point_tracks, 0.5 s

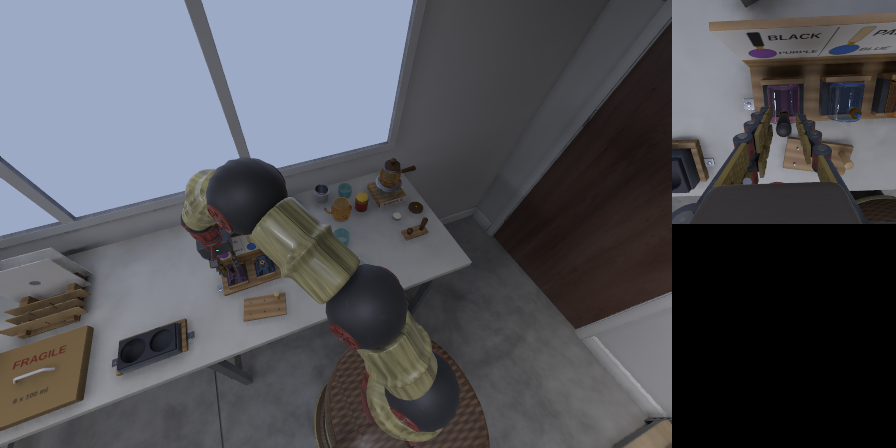R -370 151 943, -1 60 80, 93 -29 22, 33. Base. Camera 1807, 1 -60 -80
0: (217.4, 248.2, 0.847)
1: (221.4, 268.7, 0.937)
2: (236.8, 263.8, 0.949)
base: (0.000, 0.000, 0.000)

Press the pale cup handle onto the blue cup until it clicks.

0: (214.9, 244.4, 0.828)
1: (219.3, 265.6, 0.918)
2: (235.0, 260.7, 0.930)
